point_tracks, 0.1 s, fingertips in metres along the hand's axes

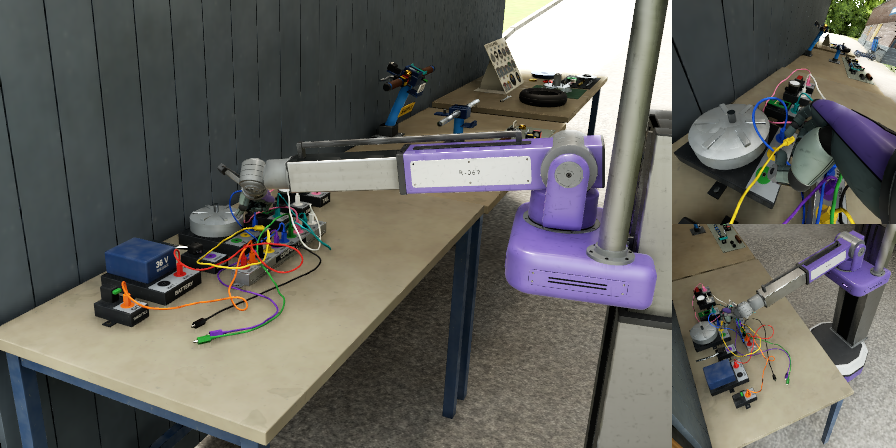R -250 -30 1961, -43 71 56, 41 -40 82, 8, tips 17 28 104, 18 67 105, 6 36 87, -9 32 78, -18 32 70. Base. Camera 805, 1 -93 -37
0: (259.2, 179.0, 1.894)
1: (240.2, 213.9, 1.950)
2: (245.6, 209.8, 1.973)
3 thumb: (0.017, 0.028, 0.104)
4 index: (0.018, 0.067, 0.105)
5 middle: (0.006, 0.036, 0.087)
6 ring: (-0.009, 0.032, 0.078)
7 little: (-0.018, 0.032, 0.070)
base: (0.000, 0.000, 0.000)

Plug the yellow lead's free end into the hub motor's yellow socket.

0: (250.2, 176.7, 1.888)
1: (237.7, 215.9, 1.940)
2: (240.5, 210.5, 1.965)
3 thumb: (0.017, 0.028, 0.105)
4 index: (0.018, 0.068, 0.105)
6 ring: (-0.008, 0.031, 0.077)
